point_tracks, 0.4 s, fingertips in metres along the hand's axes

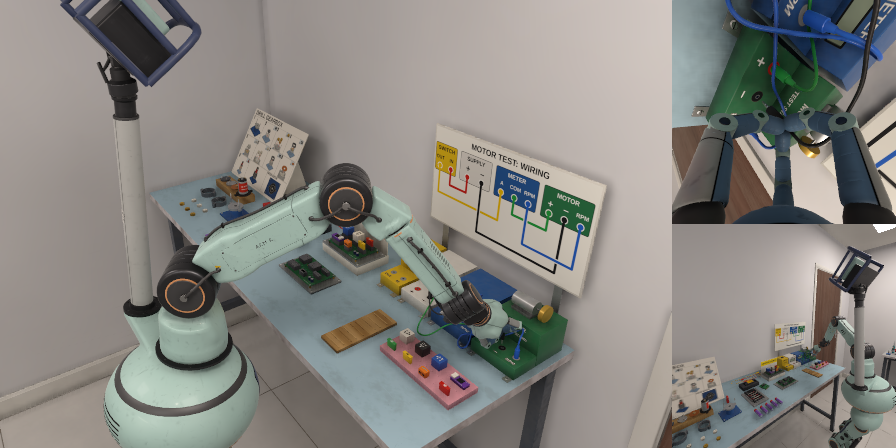R 408 258 1396, 57 36 74, 51 -86 3, 2, tips 0 -8 131, 8 3 133, -9 4 133. Base. Camera 998, -2 -88 -48
0: (483.3, 316.3, 1.308)
1: (499.4, 332.1, 1.396)
2: (503.9, 324.4, 1.397)
3 thumb: (0.000, -0.008, 0.131)
4 index: (0.008, 0.003, 0.133)
5 middle: (-0.009, 0.004, 0.133)
base: (0.000, 0.000, 0.000)

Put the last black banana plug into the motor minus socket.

0: (482.6, 320.0, 1.312)
1: (498.9, 335.2, 1.401)
2: (503.0, 328.2, 1.401)
3 thumb: (0.000, -0.005, 0.130)
4 index: (0.000, 0.000, 0.128)
5 middle: (-0.001, 0.001, 0.128)
